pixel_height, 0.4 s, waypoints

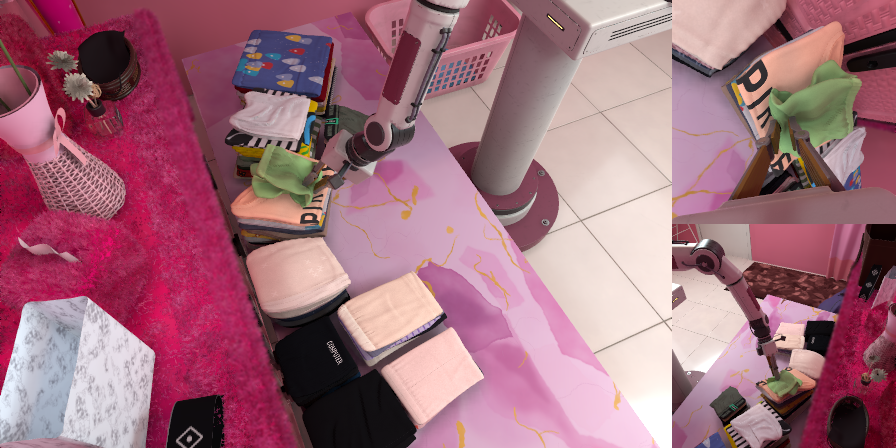R -84 855 647, -57 80 18, -77 -60 23, 15. Camera 1019, -3 85 53, 100 4 0

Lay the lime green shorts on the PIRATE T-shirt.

R311179178500500501491
